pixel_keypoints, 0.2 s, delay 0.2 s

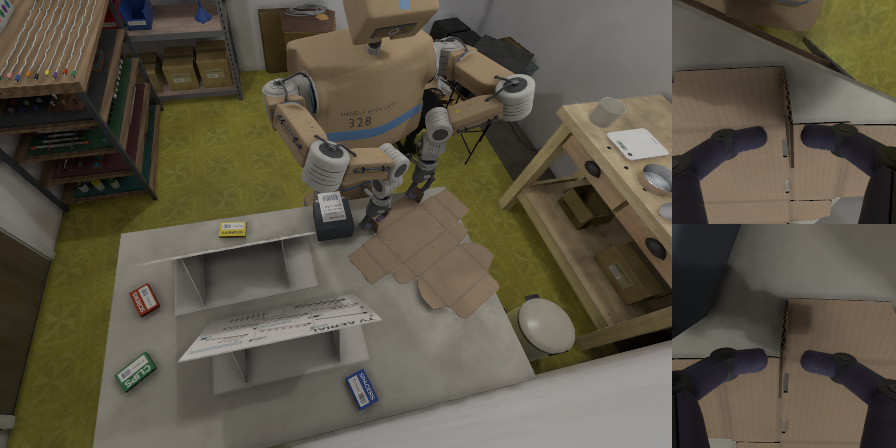R 126 0 1106, -6 52 85, 79 -50 36, 24, tips 0 -20 130, 0 20 131. L 293 -105 1177, 1 59 81, 79 -50 35, 24, tips 0 20 130, 0 -20 131. Base. Camera 973, 6 -52 -85

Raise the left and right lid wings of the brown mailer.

R541471506532505507540497504t500500500i500500500 L586422508582454506576460509t500500500i500500500 B500500500
